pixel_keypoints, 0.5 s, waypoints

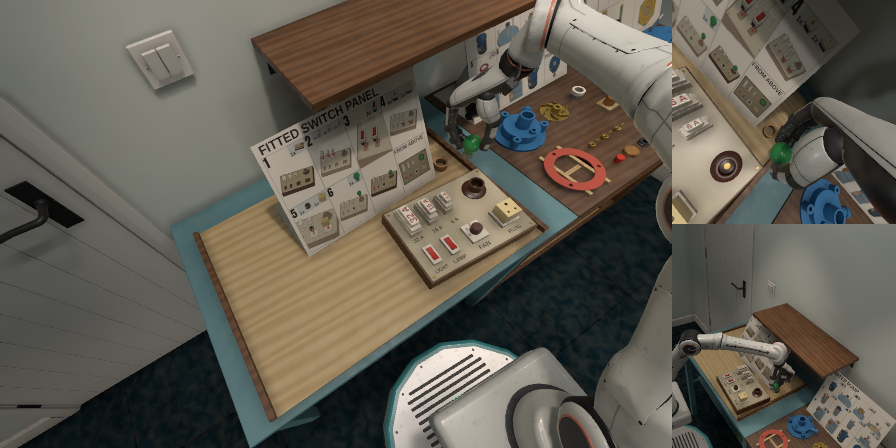R 345 -209 770, 31 65 69, -66 -37 65, 36, tips 21 36 177, 34 93 178, 9 94 178, -15 61 79, -31 60 72. Base. Camera 701, -9 -51 -85

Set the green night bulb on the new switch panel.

R649317437659376466640381443t502522494i498487496m500491497r500501500l501500500 B500500500
